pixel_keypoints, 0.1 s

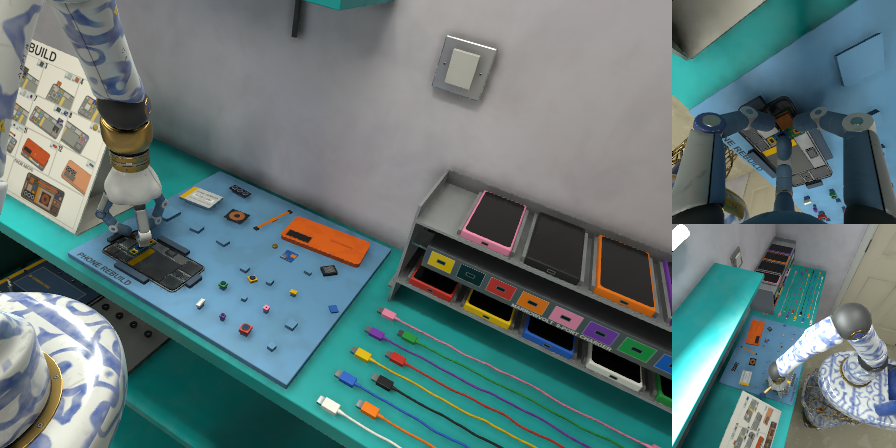R -363 21 825, -16 80 57, 99 11 12, 23, tips 0 -19 132, 17 10 132, -17 10 133. Base. Camera 1375, 17 -80 -57

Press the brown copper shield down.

R298433502293514502314517501t500505500i496497500m504497500 B500500500
